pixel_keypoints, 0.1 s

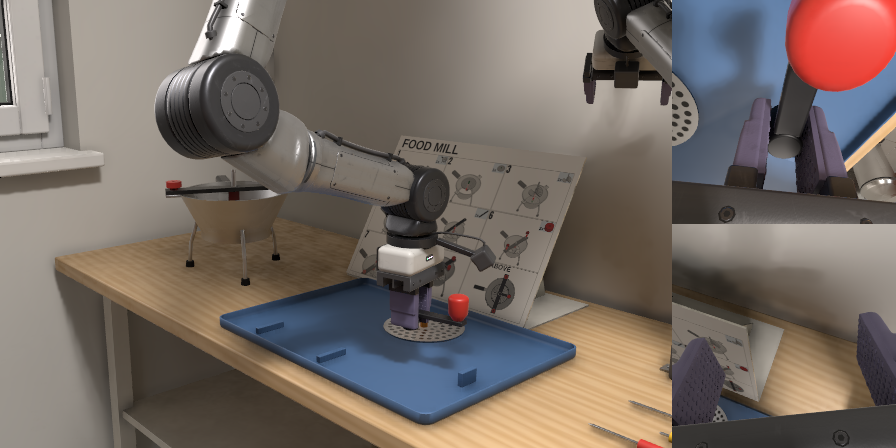R 441 -203 1172, 28 53 80, 92 8 -37, 94. L 103 126 1071, 0 97 23, -58 18 -79, 21. Base. Camera 447, 0 -97 -23

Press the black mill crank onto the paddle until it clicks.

R790214500 L553478537547603545555598528 B500500500
